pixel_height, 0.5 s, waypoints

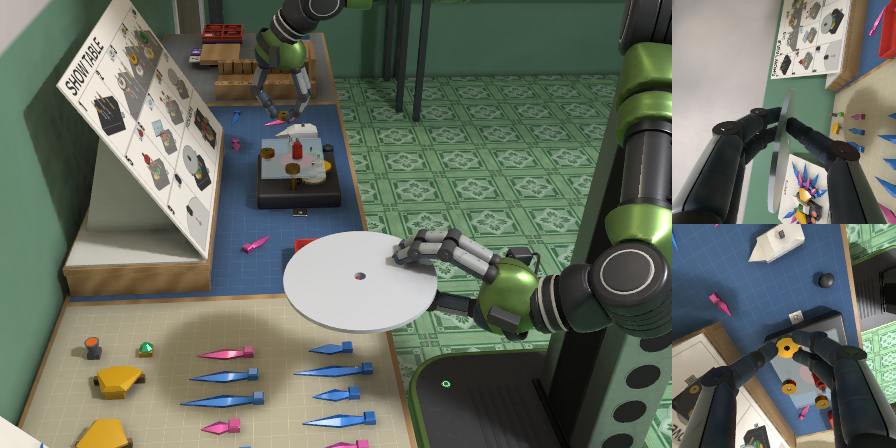R -88 518 1142, 0 100 1, 98 0 -21, 14, tips 0 -15 144, 12 17 147, -12 16 146. L 89 447 603, -91 -17 37, -16 98 7, 0, tips 0 9 144, 12 -7 146, -12 -6 146. Base. Camera 625, 1 56 83, 100 -2 0

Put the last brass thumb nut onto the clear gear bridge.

R288123096499470500486t500519492i500480492m500483492 L407258177500500500500t500475486i500527483m500523487 B500500500
